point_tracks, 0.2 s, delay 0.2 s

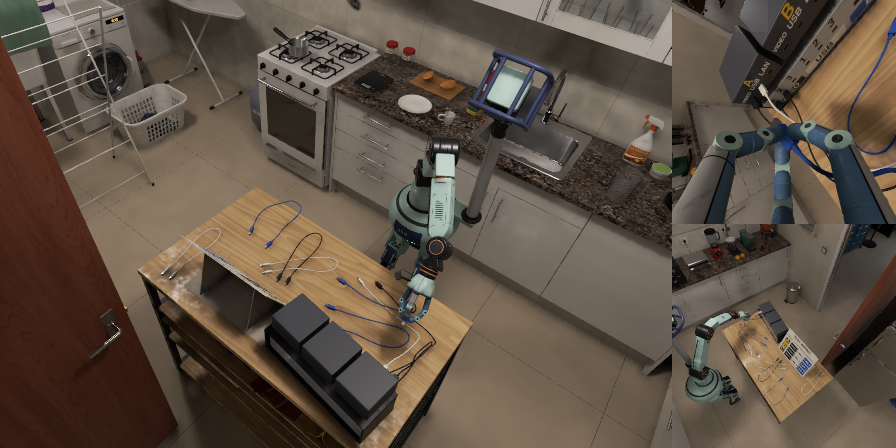R 237 309 1583, -42 91 5, 36 12 93, 9, tips 0 -10 144, 13 5 145, -12 5 145. Base. Camera 1574, 6 -69 -72
0: (421.7, 283.6, 1.577)
1: (405.3, 316.5, 1.570)
2: (407.3, 315.9, 1.597)
3: (0.000, -0.010, 0.144)
4: (0.013, 0.005, 0.145)
5: (-0.012, 0.005, 0.145)
base: (0.000, 0.000, 0.000)

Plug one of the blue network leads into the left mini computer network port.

0: (411.6, 308.1, 1.572)
1: (391.9, 338.5, 1.578)
2: (393.7, 337.8, 1.596)
3: (0.000, -0.007, 0.143)
4: (-0.009, 0.000, 0.132)
5: (0.011, 0.001, 0.132)
